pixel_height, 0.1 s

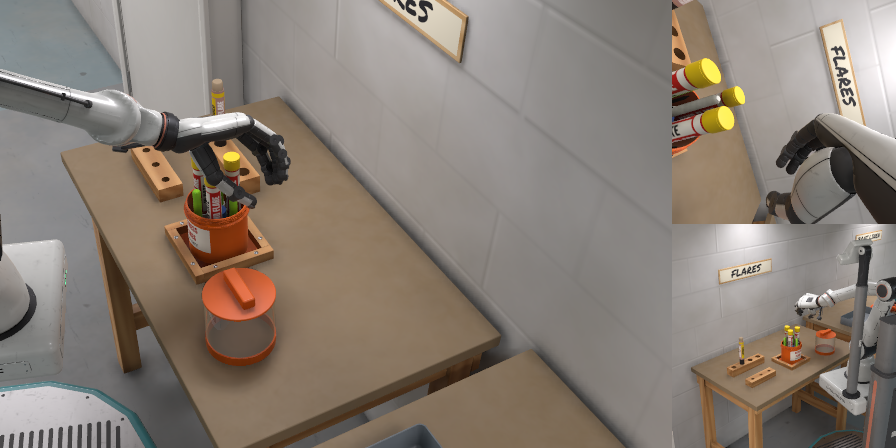R -94 934 1192, 61 76 -22, 59 -26 76, 40, tips 21 36 177, 30 97 178, 6 97 178, -17 98 173, -39 101 155. Camera 1192, 3 65 76, 100 -5 0

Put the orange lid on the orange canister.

R253194256500507507499t500500499i500500500m500499501l500500500
